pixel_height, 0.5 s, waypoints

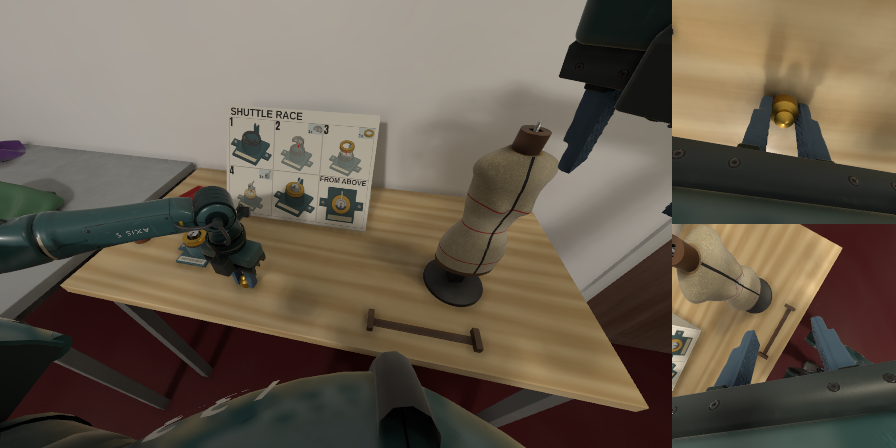R 214 96 157, 36 91 21, 50 0 -86, 57. L -205 472 321, 0 100 1, 95 0 -32, 25. Base. Head 11 43. Camera 485, 0 68 73, 100 0 0

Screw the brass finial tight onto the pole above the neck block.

L243263069500483500476 B500500500
